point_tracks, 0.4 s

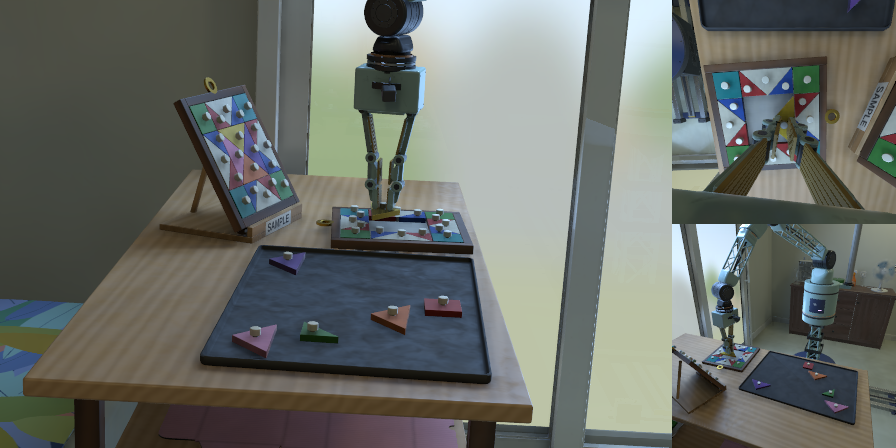R 90 -52 2089, -4 97 25, -98 -9 19, 13. Camera 1293, 4 -97 -25
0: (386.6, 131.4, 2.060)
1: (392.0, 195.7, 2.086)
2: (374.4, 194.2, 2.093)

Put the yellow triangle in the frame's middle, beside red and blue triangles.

0: (386.0, 143.2, 2.065)
1: (390.3, 207.1, 2.092)
2: (375.1, 205.8, 2.098)
